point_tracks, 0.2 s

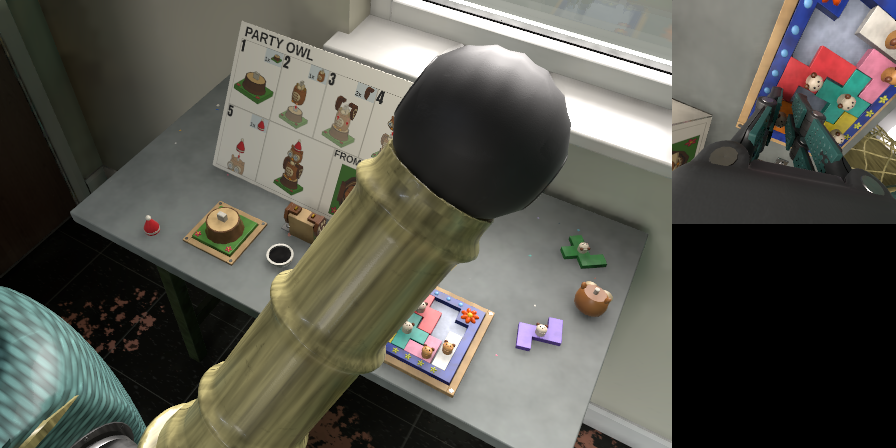R 112 104 1080, 0 65 76, -34 71 -61, 16. Base. Camera 1709, 0 -65 -76
0: (405.9, 239.7, 0.989)
1: (403.1, 275.7, 1.091)
2: (397.3, 291.7, 1.069)
base: (0.000, 0.000, 0.000)

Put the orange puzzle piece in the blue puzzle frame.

0: (406.0, 240.4, 0.990)
1: (404.1, 273.9, 1.095)
2: (396.5, 294.9, 1.067)
